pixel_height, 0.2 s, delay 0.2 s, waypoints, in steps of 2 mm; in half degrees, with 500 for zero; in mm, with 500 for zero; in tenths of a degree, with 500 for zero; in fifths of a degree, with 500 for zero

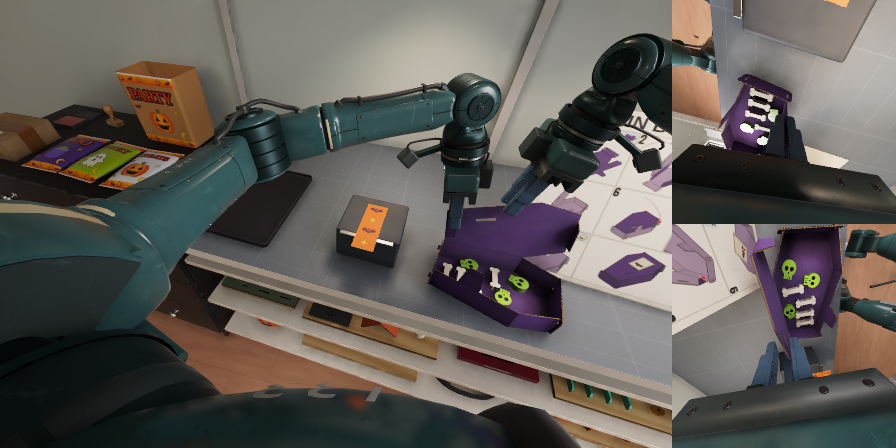R 287 308 362, -25 97 3, -31 -4 -95, 18. L 214 365 380, 15 98 -12, 31 7 95, 3. Base. Head 31 45. Camera 1304, 0 70 71, 100 0 0

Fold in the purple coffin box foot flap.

R572200516504500511500 L453221469500500500510 B500500500 E499500
